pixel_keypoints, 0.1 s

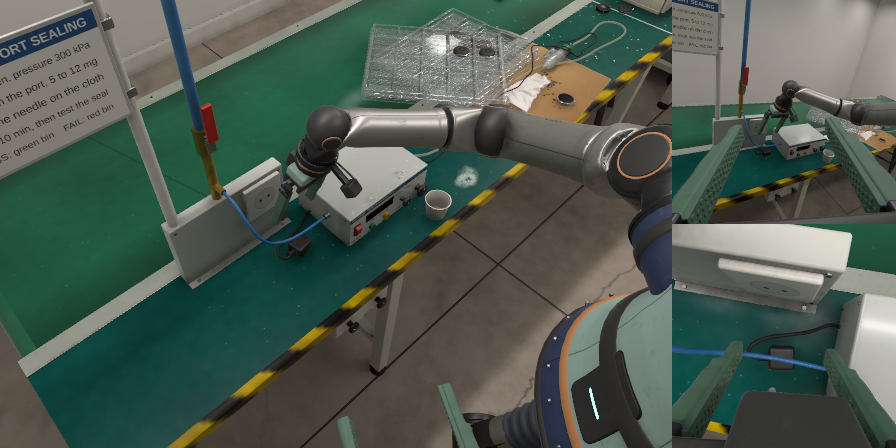R -78 -35 1012, -29 49 82, 66 -52 54, 80. L 53 166 463, -21 -72 66, 94 -33 -6, 80. Camera 901, 1 -62 -78

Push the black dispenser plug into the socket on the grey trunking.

R474415501439491501476452501 L608923500
